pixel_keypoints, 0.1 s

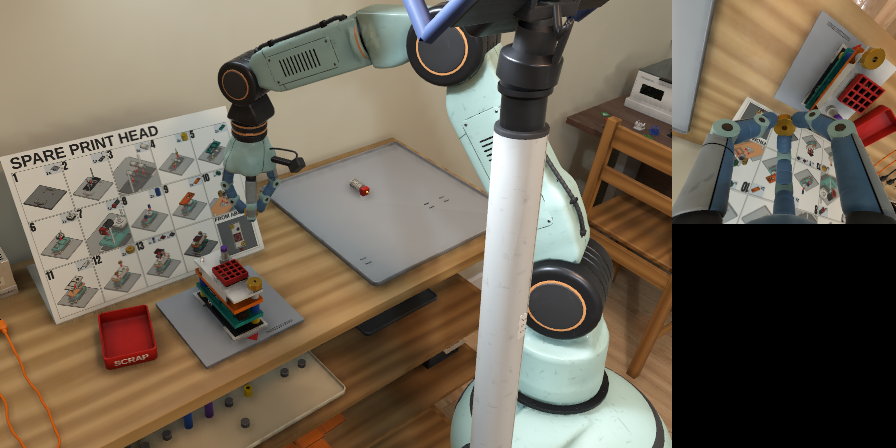R -154 -28 1177, -6 82 57, -79 31 -53, 20, tips 0 -17 146, 16 10 146, -15 9 146. Base. Camera 826, 6 -82 -57

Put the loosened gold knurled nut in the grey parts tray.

R439376527445461520432462532t500513494i485491492m514491492 B500500500
